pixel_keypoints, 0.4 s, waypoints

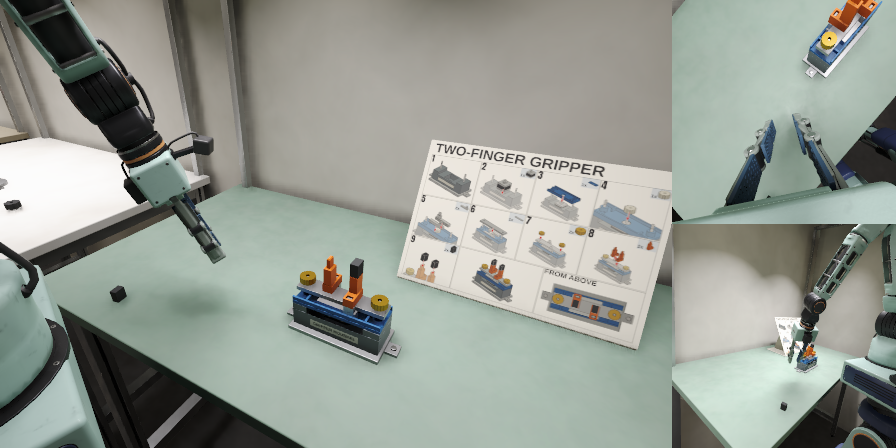R -221 37 631, 31 75 58, 45 42 -79, 33. Base. Camera 460, 1 -88 -47

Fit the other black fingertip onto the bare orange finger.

R270477507303545510318560533
